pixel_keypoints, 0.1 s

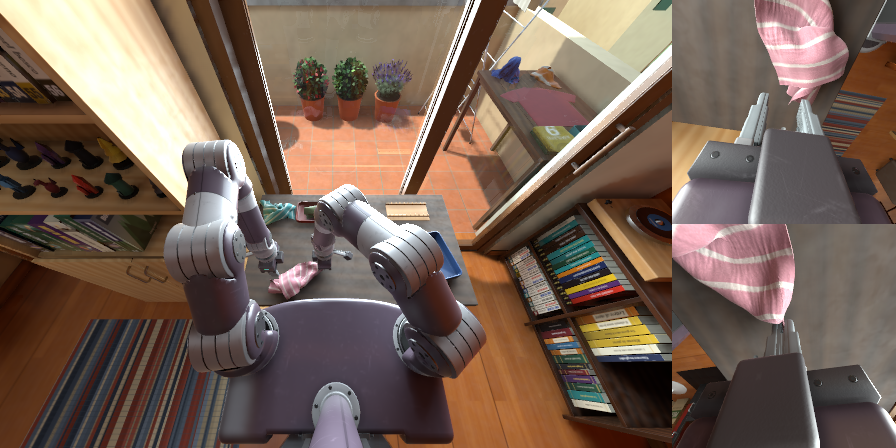R -40 170 910, 1 54 84, 0 -84 54, 3. L -224 163 835, 0 53 85, 0 85 -53, 39. Base. Head 0 57. Camera 893, 0 -54 -84

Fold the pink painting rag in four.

R492537508493562503493550511 L435540506442571505443549505 B500500500 E499500
